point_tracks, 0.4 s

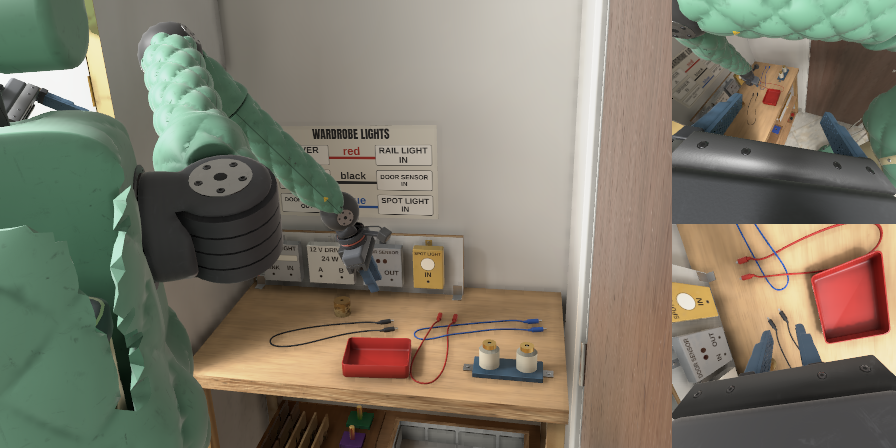R 92 136 1651, 40 79 46, -20 57 -80, 32. L -441 -153 1164, 89 34 31, 2 64 -77, 110. Base. Camera 893, -7 -93 -36
0: (354.0, 240.9, 1.595)
1: (375.6, 273.4, 1.671)
2: (372.0, 287.4, 1.630)
10: (-3.7, 102.7, 1.126)
11: (59.9, 153.1, 1.114)
12: (80.9, 111.0, 1.214)
base: (0.000, 0.000, 0.000)

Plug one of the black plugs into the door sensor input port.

0: (356.3, 266.9, 1.666)
1: (377.6, 298.4, 1.738)
2: (380.4, 309.5, 1.691)
10: (-3.3, 102.9, 1.126)
11: (60.2, 153.3, 1.114)
12: (81.3, 111.3, 1.214)
